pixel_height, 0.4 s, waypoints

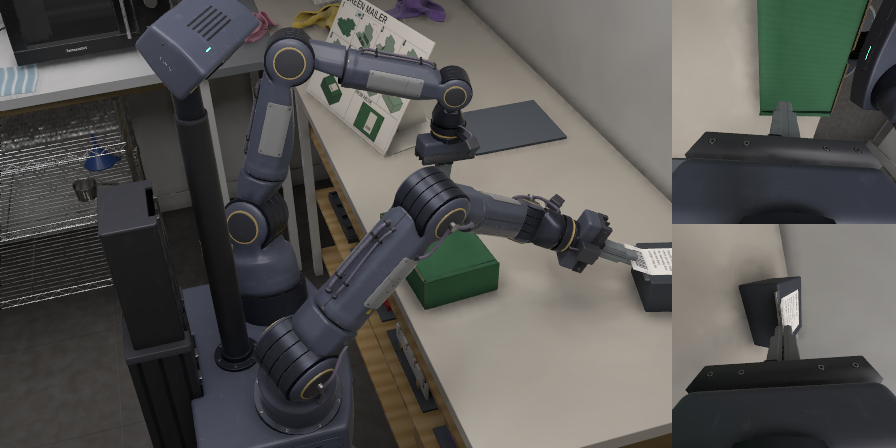R 482 1018 1192, 91 41 -5, 41 -91 -2, 0. L 149 972 1386, -10 99 -4, -95 -11 -31, 0. Base. Camera 1109, -4 60 80, 100 7 0

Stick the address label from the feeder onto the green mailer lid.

R625253099499500501499 L440187137500500500501 B500500500
